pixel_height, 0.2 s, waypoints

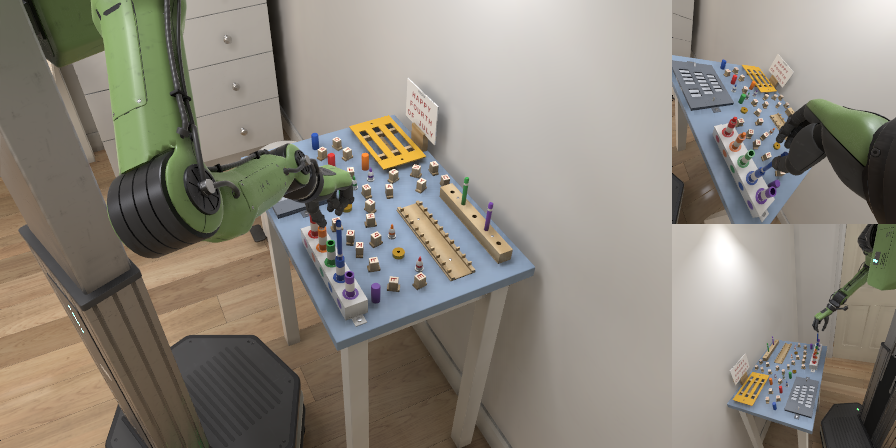R -44 719 786, 6 100 7, 58 -9 81, 22, tips 15 28 125, 24 65 126, 6 65 125, -10 40 66. Base. Camera 927, -3 69 73, 100 4 0

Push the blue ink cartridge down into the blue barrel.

R323212210505487498501t500500500i500500500m500500500r500500500 B500500500
